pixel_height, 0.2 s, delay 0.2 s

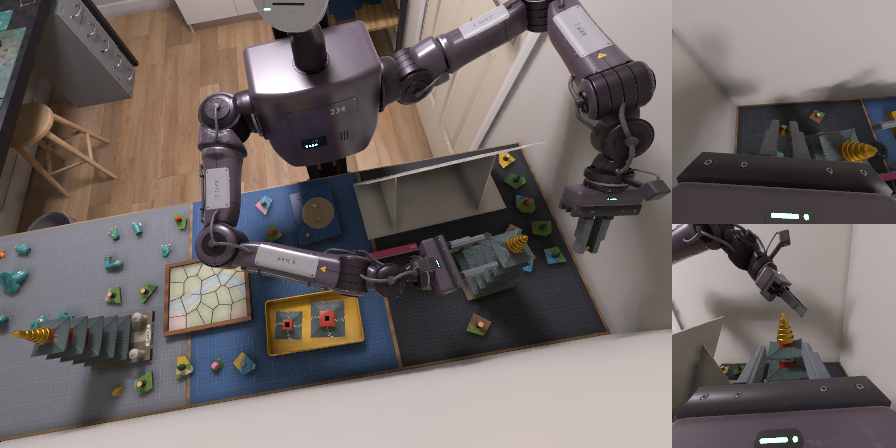R 257 659 201, 96 0 27, 27 0 -96, 50. L 438 627 199, 0 74 -67, -100 0 0, 13. Base. Camera 897, -7 92 38, 100 8 0

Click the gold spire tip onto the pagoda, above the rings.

L567224315501524500487 B500500500
